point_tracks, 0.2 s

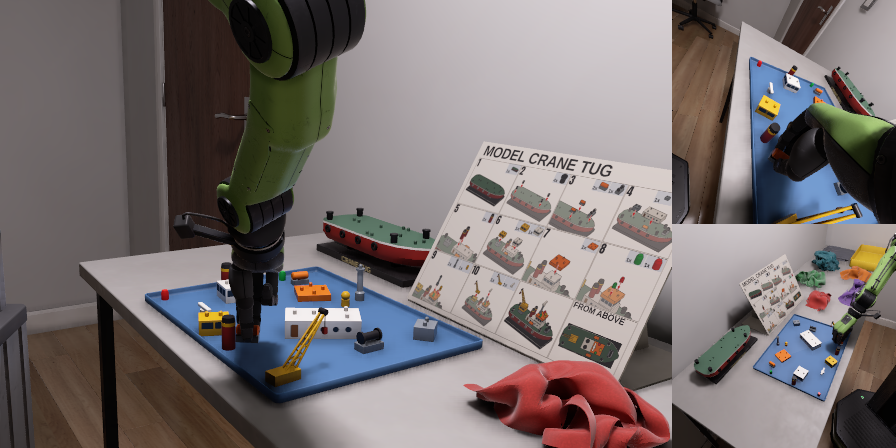R -116 138 978, -3 98 21, -5 -21 98, 7, tips 16 36 124, 23 59 125, 7 58 125, -10 41 62. Base. Camera 397, 2 -98 -22
0: (247.4, 238.8, 0.953)
1: (246.6, 330.8, 0.965)
2: (248.0, 323.7, 0.991)
3: (0.016, 0.036, 0.124)
4: (0.023, 0.059, 0.125)
5: (0.007, 0.058, 0.125)
6: (-0.010, 0.041, 0.062)
base: (0.000, 0.000, 0.000)

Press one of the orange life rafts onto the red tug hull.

0: (255.3, 211.3, 0.981)
1: (257.6, 300.0, 0.998)
2: (257.9, 295.3, 1.017)
3: (0.018, 0.062, 0.113)
4: (0.021, 0.046, 0.120)
5: (0.005, 0.044, 0.119)
6: (-0.010, 0.041, 0.060)
base: (0.000, 0.000, 0.001)
